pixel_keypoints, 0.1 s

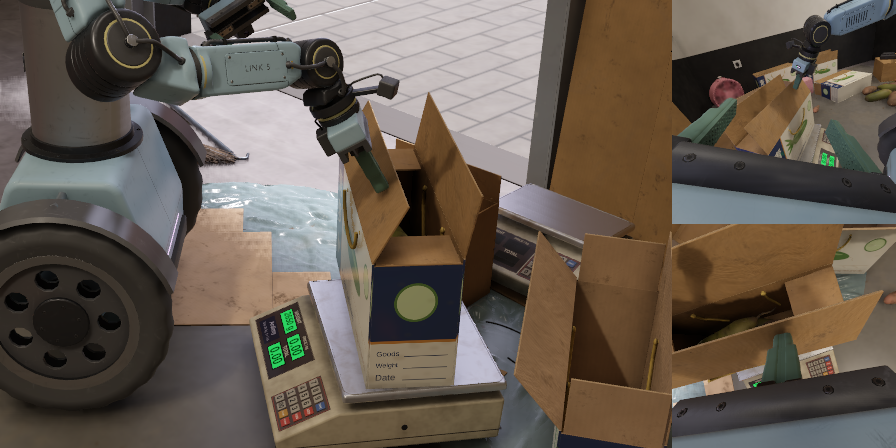R 63 -61 1647, 47 78 42, 4 45 -89, 0. L -127 -327 1908, 55 46 -70, -78 58 -23, 110. Camera 1109, 3 -89 -46

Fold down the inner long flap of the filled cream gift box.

R523357508559449509561460507 L391179500
